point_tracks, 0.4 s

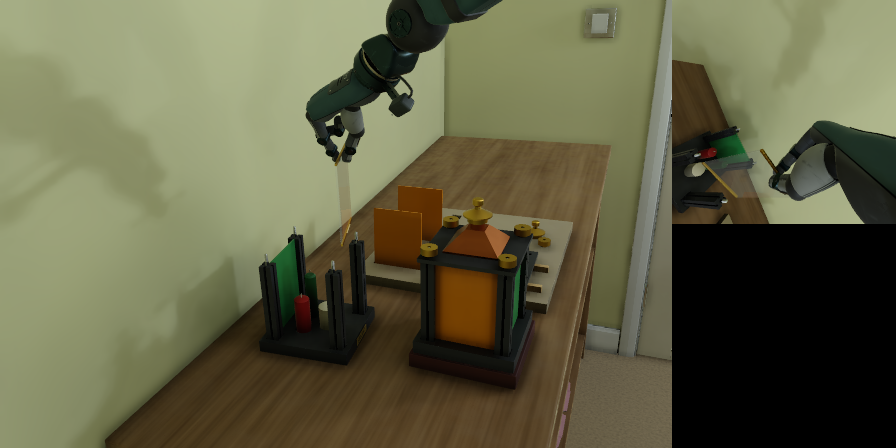R 4 -103 908, 10 68 73, -97 -9 22, 0, tips 15 37 124, 17 51 125, 6 44 64. Base. Camera 1353, -6 -92 -38
0: (329.3, 83.7, 0.821)
1: (344.7, 153.2, 0.906)
2: (331.4, 152.3, 0.910)
3: (0.015, 0.037, 0.124)
4: (0.017, 0.051, 0.125)
5: (0.006, 0.044, 0.064)
base: (0.000, 0.000, 0.000)

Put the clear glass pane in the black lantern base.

0: (330.8, 83.3, 0.835)
1: (344.6, 158.6, 0.908)
2: (331.9, 156.6, 0.915)
3: (0.015, 0.045, 0.122)
4: (0.018, 0.042, 0.122)
5: (0.006, 0.045, 0.063)
